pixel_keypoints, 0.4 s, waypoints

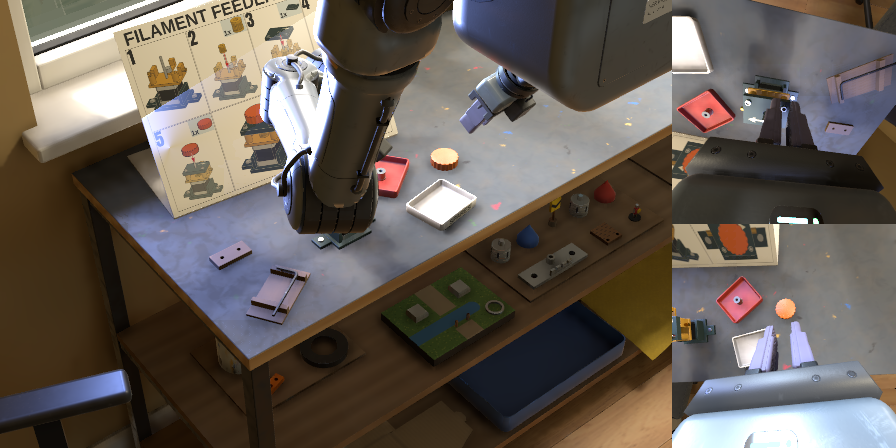R 219 -164 1743, -34 38 86, 74 -45 49, 22. L -1 -40 1660, 2 76 65, -80 40 -44, 13. Base. Camera 1148, -2 -75 -66

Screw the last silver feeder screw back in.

R675285500 L496360500498468497498447503 B500500500
